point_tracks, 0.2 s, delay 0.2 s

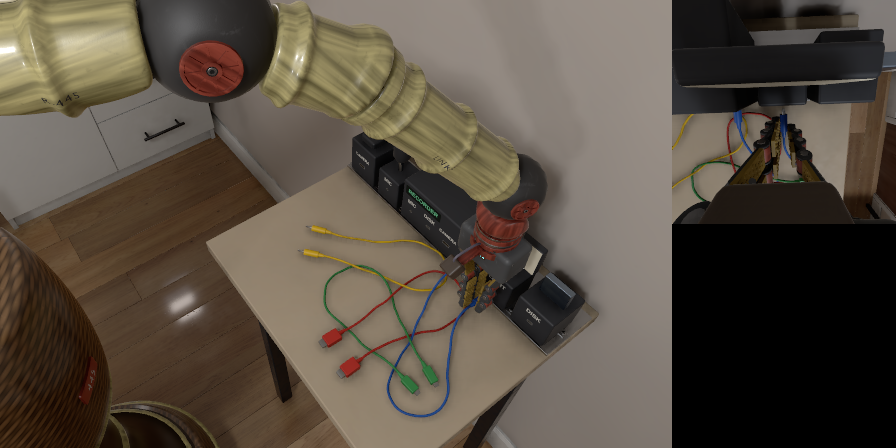R 231 122 890, 5 61 79, 59 62 -51, 10. Camera 828, -1 -63 -78
0: (488.7, 256.4, 0.796)
1: (469.3, 291.1, 0.898)
2: (482.6, 303.8, 0.883)

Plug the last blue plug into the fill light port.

0: (495.6, 251.5, 0.800)
1: (477.7, 288.5, 0.900)
2: (486.7, 296.8, 0.890)
